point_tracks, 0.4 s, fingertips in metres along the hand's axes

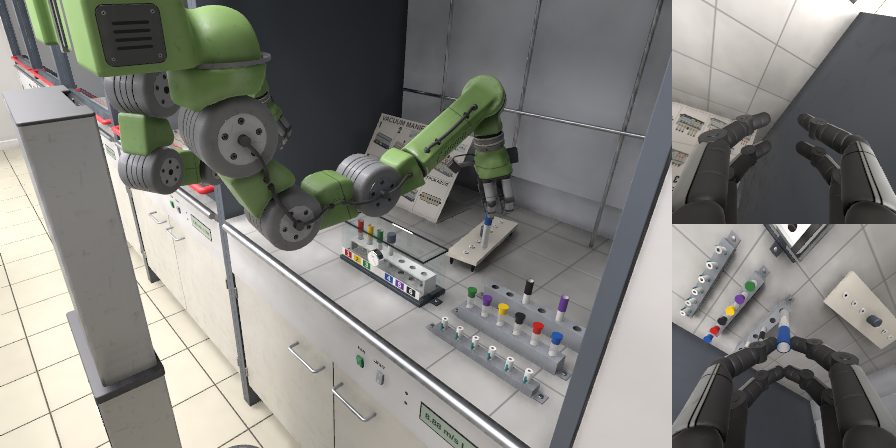R 360 -33 1019, 26 86 44, 6 -47 88, 11, tips 19 -13 147, 18 13 146, -18 6 144, -18 -7 144. L -190 -262 1443, 18 63 76, -92 -17 36, 29, tips 18 22 147, 18 -23 146, -18 -22 146, -18 22 146. Base. Camera 695, -1 -89 -46
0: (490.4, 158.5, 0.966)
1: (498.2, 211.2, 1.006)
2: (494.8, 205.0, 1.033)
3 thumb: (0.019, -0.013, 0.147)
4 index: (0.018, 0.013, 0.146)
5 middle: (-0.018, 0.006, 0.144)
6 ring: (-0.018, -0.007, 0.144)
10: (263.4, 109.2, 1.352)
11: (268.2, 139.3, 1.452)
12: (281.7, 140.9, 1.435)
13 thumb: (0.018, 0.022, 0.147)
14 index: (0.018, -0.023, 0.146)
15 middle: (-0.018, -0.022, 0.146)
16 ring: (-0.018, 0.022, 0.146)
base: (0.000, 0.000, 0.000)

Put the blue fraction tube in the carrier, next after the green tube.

0: (444.4, 151.7, 1.011)
1: (451.7, 202.9, 1.048)
2: (452.7, 199.5, 1.065)
3 thumb: (0.019, -0.007, 0.144)
4 index: (0.018, 0.003, 0.142)
5 middle: (-0.018, 0.002, 0.143)
6 ring: (-0.018, -0.004, 0.143)
10: (263.3, 109.2, 1.353)
11: (268.1, 139.3, 1.453)
12: (281.7, 140.9, 1.435)
